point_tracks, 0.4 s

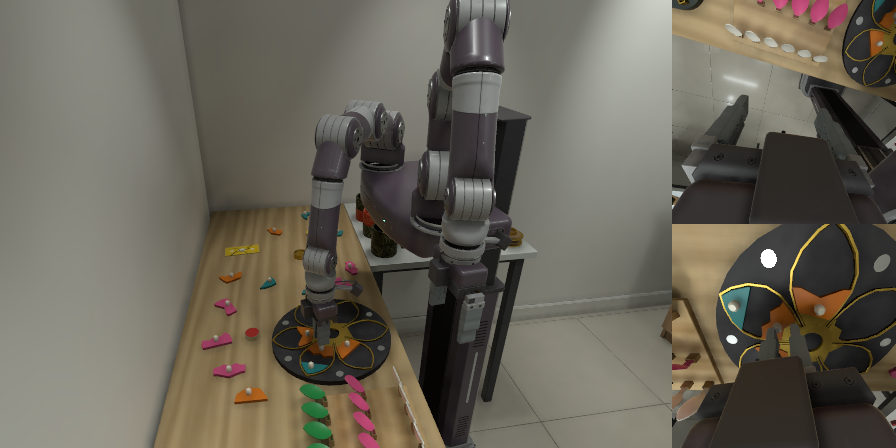R -36 278 1048, 0 89 45, -36 -42 83, 19. L 202 161 743, 0 89 45, -25 -44 86, 94. Base. Camera 1574, 0 -89 -45
0: (319.7, 296.0, 0.993)
1: (323.2, 340.4, 1.032)
2: (318.0, 330.4, 1.064)
10: (459.0, 256.0, 0.688)
11: (435.3, 295.6, 0.792)
12: (466.8, 336.3, 0.693)
base: (0.000, 0.000, 0.000)

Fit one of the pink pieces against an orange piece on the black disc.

0: (318.9, 270.0, 1.074)
1: (323.7, 312.6, 1.110)
2: (315.8, 303.2, 1.146)
10: (458.9, 255.8, 0.689)
11: (435.3, 295.4, 0.792)
12: (466.8, 336.0, 0.694)
